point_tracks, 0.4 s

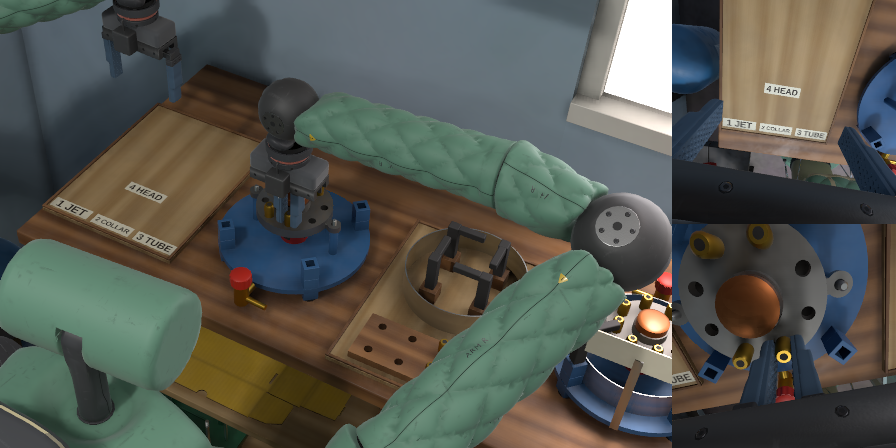R -73 -12 1572, -3 72 69, 88 35 -32, 14. L -309 -231 1635, -4 73 69, 85 38 -36, 110. Camera 1188, 4 -73 -69
0: (288.3, 155.9, 1.489)
1: (278.6, 211.2, 1.577)
2: (297.7, 218.9, 1.566)
10: (136.9, 15.7, 1.552)
11: (176.3, 93.4, 1.612)
12: (113.0, 67.0, 1.658)

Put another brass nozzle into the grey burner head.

0: (288.3, 156.3, 1.489)
1: (274.5, 209.9, 1.580)
2: (301.9, 220.9, 1.564)
10: (136.7, 15.7, 1.552)
11: (176.1, 93.4, 1.611)
12: (112.8, 67.0, 1.658)
